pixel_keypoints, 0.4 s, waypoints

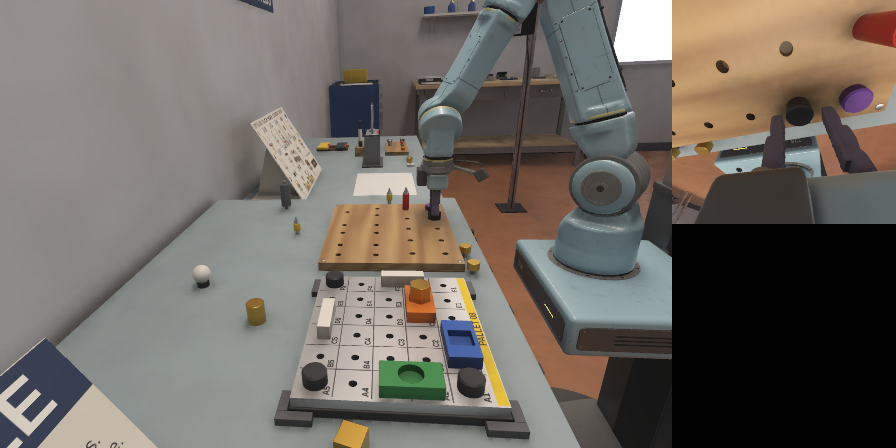R 223 -34 915, 5 92 39, 12 -39 91, 38. Base. Camera 359, -5 -92 -38

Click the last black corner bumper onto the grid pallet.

R600408510 B500500500
